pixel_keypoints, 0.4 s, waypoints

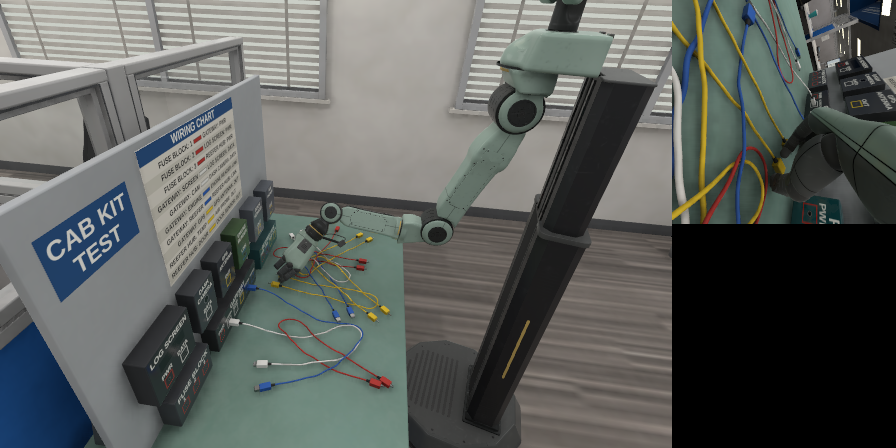R -174 170 1224, -57 58 58, -33 49 -81, 16, tips 19 31 149, 20 81 150, 8 52 90, -14 48 80. Base. Camera 816, 4 -85 -53

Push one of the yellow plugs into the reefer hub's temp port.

R467546501450570498447577505t500506500i500495500m500500500r500500500 B500500500
